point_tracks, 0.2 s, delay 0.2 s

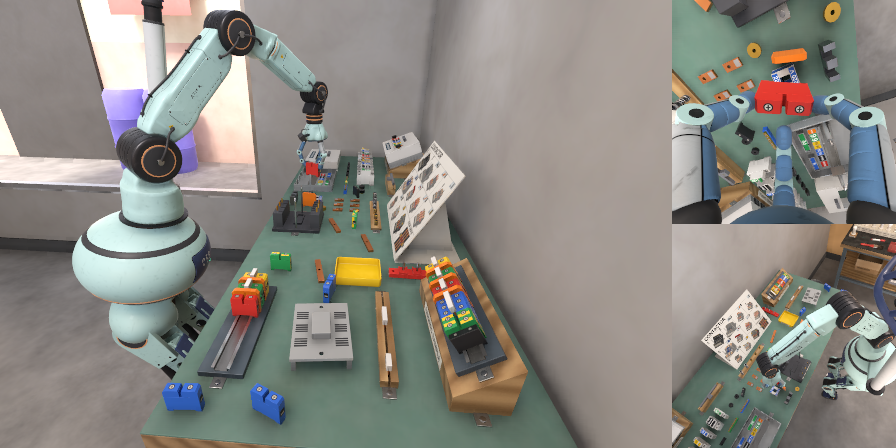R -79 -232 1246, -1 89 45, -55 -39 74, 46, tips 0 -38 146, 28 21 146, -17 9 142. Base. Camera 1328, 1 -90 -44
0: (313.6, 130.0, 1.192)
1: (318.6, 164.4, 1.222)
2: (310.0, 160.1, 1.271)
3: (0.000, -0.038, 0.146)
4: (0.028, 0.021, 0.146)
5: (-0.017, 0.009, 0.142)
base: (0.000, 0.000, 0.000)

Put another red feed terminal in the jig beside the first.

0: (306.3, 125.0, 1.083)
1: (308.1, 162.8, 1.112)
2: (306.4, 158.3, 1.161)
3: (0.000, -0.033, 0.146)
4: (0.028, 0.012, 0.145)
5: (-0.025, 0.015, 0.145)
